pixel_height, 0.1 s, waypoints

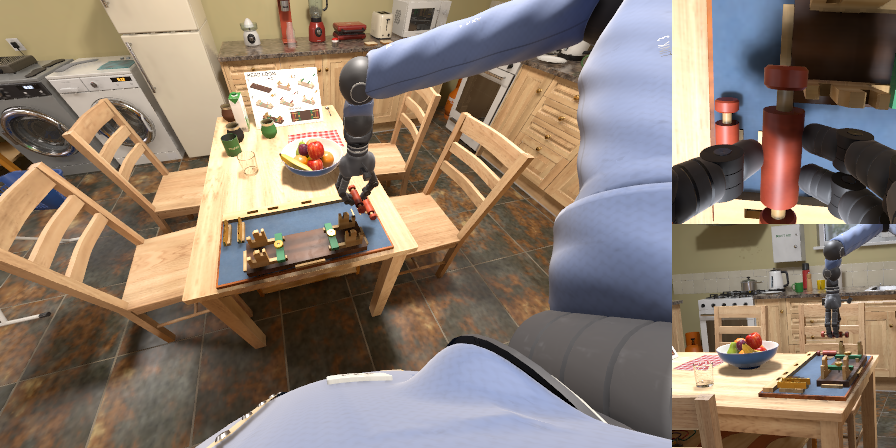R 68 523 575, 5 100 2, -97 5 -25, 23, tips 0 -25 176, 15 20 177, -15 21 177. Base. Camera 671, 0 76 65, 100 0 0

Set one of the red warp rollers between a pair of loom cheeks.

R355200153499500500485t500510497i500492498m500493498 B500500500
